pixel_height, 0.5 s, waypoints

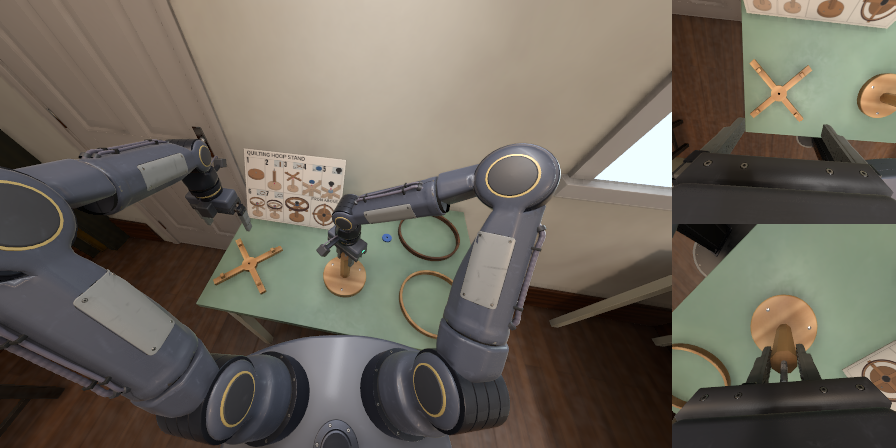R 32 629 354, 0 100 0, -74 0 68, 34. L -306 501 396, 0 100 0, 98 0 -18, 110. Base. Camera 763, 0 79 62, 100 0 0

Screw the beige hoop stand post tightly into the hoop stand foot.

R345258133500638500492 L228222262 B501500499
